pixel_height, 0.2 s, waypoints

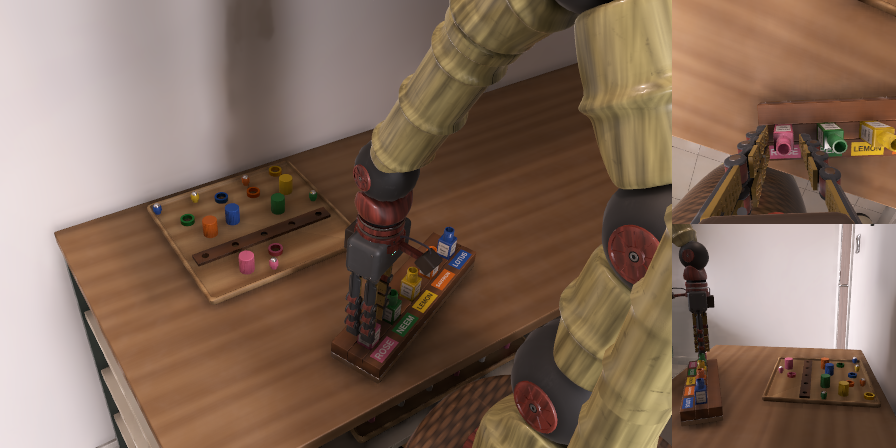R 84 786 714, 0 100 0, 57 0 82, 38. Base. Camera 878, 3 65 76, 100 -4 0

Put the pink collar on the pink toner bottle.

R367296126500504500500 B500500500
